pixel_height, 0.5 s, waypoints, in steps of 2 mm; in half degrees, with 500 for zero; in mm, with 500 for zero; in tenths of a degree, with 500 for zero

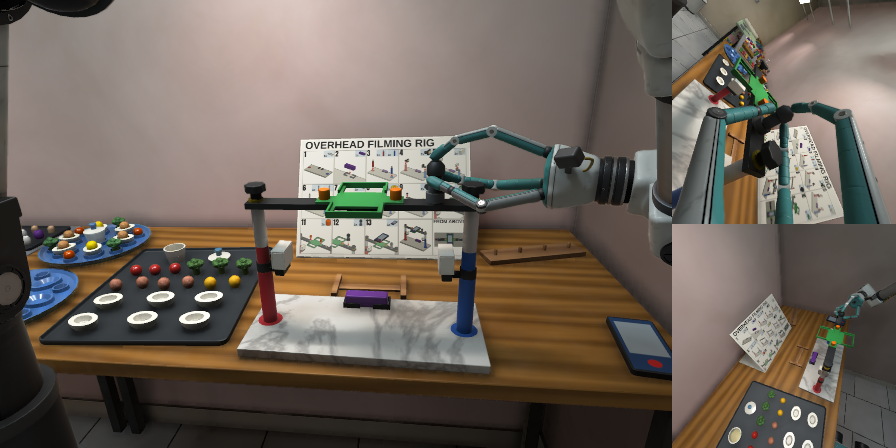R 144 159 625, -87 2 49, 42 -49 77, 28, tips 0 -22 199, 17 9 200, -18 10 199. Base. Camera 1253, -2 35 93, 100 5 0

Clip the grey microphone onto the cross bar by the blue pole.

R452158556466501439513t500495500i508505499m495503500 B500500500
